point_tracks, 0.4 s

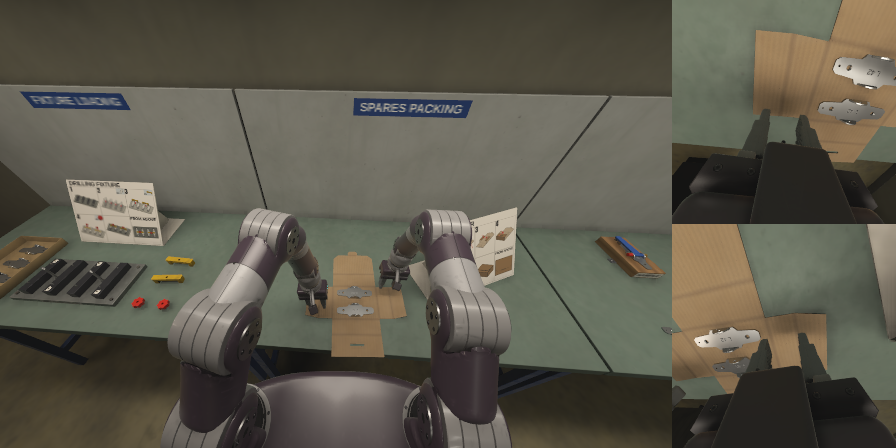R 199 234 867, -10 72 69, 99 9 5, 40. L -67 289 811, 9 72 69, 100 -5 -8, 39. Base. Camera 1698, 0 -72 -70
0: (395.1, 265.4, 0.784)
1: (378.7, 282.9, 0.865)
2: (393.9, 284.1, 0.868)
10: (310.9, 285.1, 0.729)
11: (324.5, 302.6, 0.808)
12: (308.4, 302.9, 0.813)
base: (0.000, 0.000, 0.000)

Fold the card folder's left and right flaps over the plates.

0: (391.9, 268.7, 0.799)
1: (377.7, 286.0, 0.882)
2: (392.9, 286.7, 0.883)
10: (313.5, 288.5, 0.743)
11: (324.9, 305.4, 0.825)
12: (309.0, 305.3, 0.828)
